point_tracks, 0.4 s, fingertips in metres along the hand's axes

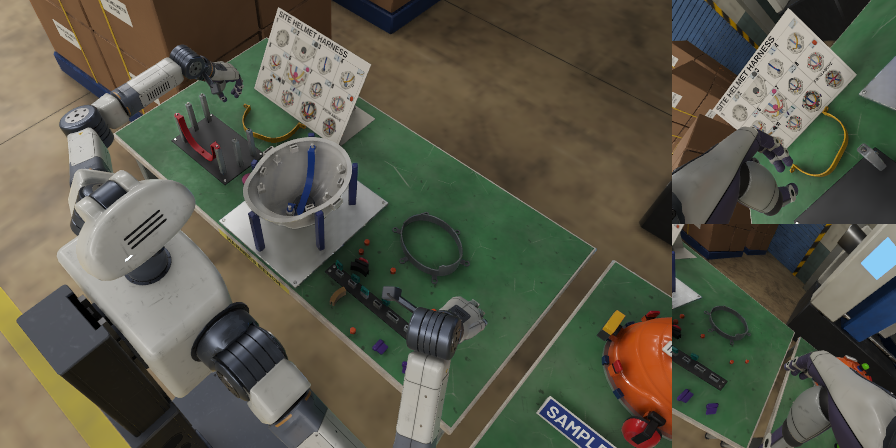R 215 210 1078, 0 56 83, 69 -60 41, 96, tips 15 -12 123, 21 106 124, 4 106 125, -13 107 122, -28 104 102. L -323 -390 1682, -8 45 89, -76 54 -35, 22, tips 15 -29 124, 23 -66 125, 7 -65 126, -10 -40 66, -21 -39 59. Base. Camera 2113, 0 -56 -83
0: (456.4, 303.4, 0.979)
1: (426.9, 351.5, 1.055)
2: (463.0, 310.9, 1.102)
3 thumb: (0.015, -0.012, 0.123)
4 index: (0.021, 0.106, 0.124)
5 middle: (0.004, 0.106, 0.125)
6 ring: (-0.013, 0.107, 0.122)
7 little: (-0.028, 0.104, 0.102)
10: (224.8, 66.7, 1.576)
11: (222.9, 97.6, 1.675)
12: (234.3, 91.3, 1.689)
13 thumb: (0.015, -0.029, 0.124)
14 index: (0.023, -0.066, 0.125)
15 middle: (0.007, -0.065, 0.126)
16 ring: (-0.010, -0.040, 0.066)
17 little: (-0.021, -0.039, 0.059)
base: (0.000, 0.000, 0.000)

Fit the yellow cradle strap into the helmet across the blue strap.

0: (456.4, 303.3, 0.979)
1: (426.8, 351.4, 1.055)
2: (463.0, 310.9, 1.102)
10: (228.7, 69.9, 1.598)
11: (225.9, 95.6, 1.706)
12: (239.0, 91.9, 1.714)
14 index: (0.024, -0.066, 0.126)
15 middle: (0.006, -0.065, 0.126)
